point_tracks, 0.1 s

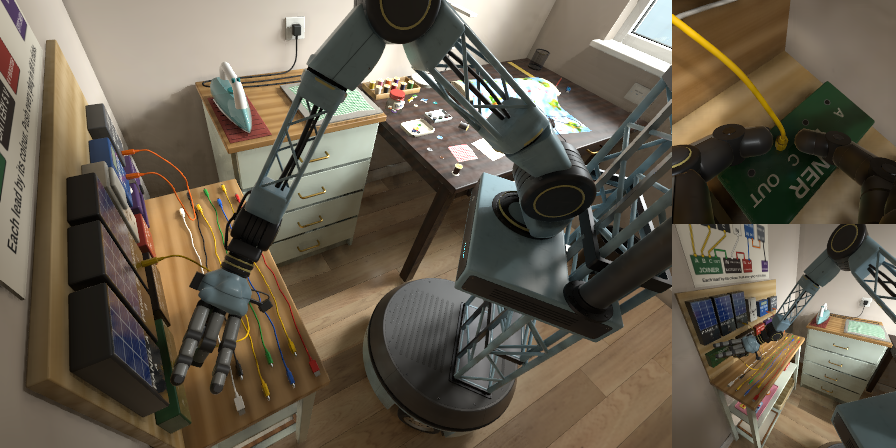R -272 254 621, -40 90 -18, 43 1 -90, 19, tips 0 -22 158, 30 124 157, 0 20 160, -30 121 160. Base. Camera 1519, 10 -66 -75
0: (220.4, 297.7, 0.643)
1: (190.8, 353.5, 0.639)
2: (191.5, 361.3, 0.604)
3: (0.000, -0.022, 0.158)
4: (0.030, 0.124, 0.157)
5: (0.000, 0.020, 0.160)
6: (-0.030, 0.121, 0.160)
base: (0.000, 0.000, 0.000)

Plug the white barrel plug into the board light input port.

0: (234.2, 291.7, 0.651)
1: (205.0, 346.8, 0.647)
2: (206.6, 354.2, 0.612)
4: (0.030, 0.124, 0.158)
5: (0.000, 0.020, 0.161)
6: (-0.030, 0.126, 0.156)
